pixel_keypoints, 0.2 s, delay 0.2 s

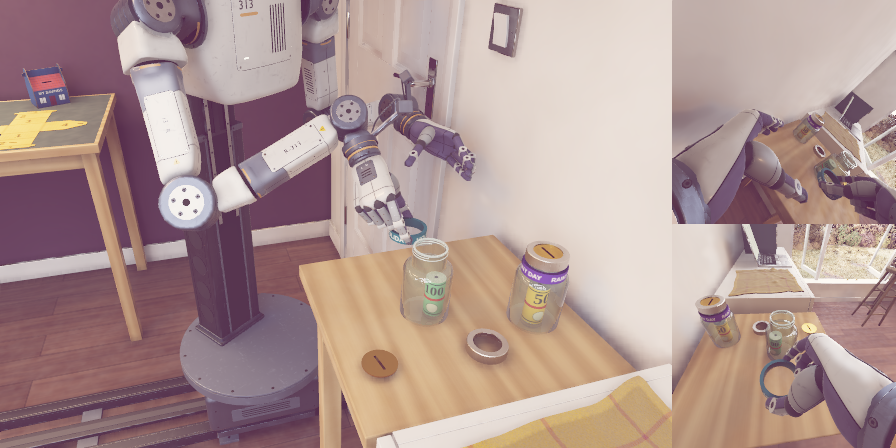R 126 5 903, 53 77 36, -14 50 -85, 41, tips 15 7 124, 15 82 125, 6 44 66, -9 40 59, -21 40 53. L 206 -120 1017, -20 74 -65, -98 -10 18, 96, tips 15 12 123, 21 -106 124, 4 -106 125, -13 -107 122, -28 -104 102. Camera 557, 0 -87 -50

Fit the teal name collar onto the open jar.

R544382397581461403583482412t501515499i501486498m500501496r499502498l500501499 L605354500
